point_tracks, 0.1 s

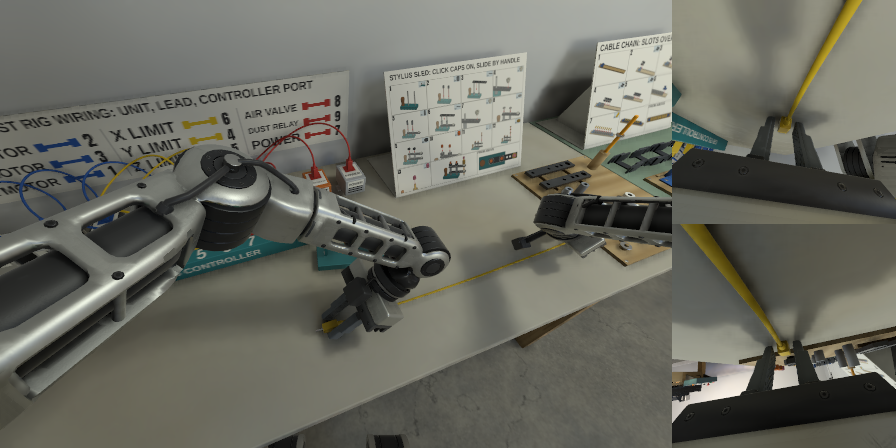R 543 33 616, 72 24 65, -33 -71 62, 26. L -6 178 485, -65 66 38, 34 70 -63, 26. Base. Head 0 48. Camera 495, 0 -67 -74
0: (565.7, 225.0, 0.537)
1: (583.3, 245.2, 0.602)
2: (565.5, 230.2, 0.630)
10: (380.0, 284.4, 0.439)
11: (336.2, 335.0, 0.470)
12: (327.8, 311.1, 0.499)
base: (0.000, 0.000, 0.000)
head: (-0.001, 0.839)

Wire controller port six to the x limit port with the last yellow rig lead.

0: (565.5, 226.1, 0.539)
1: (582.9, 246.0, 0.604)
2: (565.1, 231.1, 0.632)
10: (379.4, 285.3, 0.441)
11: (335.7, 335.5, 0.472)
12: (327.4, 311.6, 0.501)
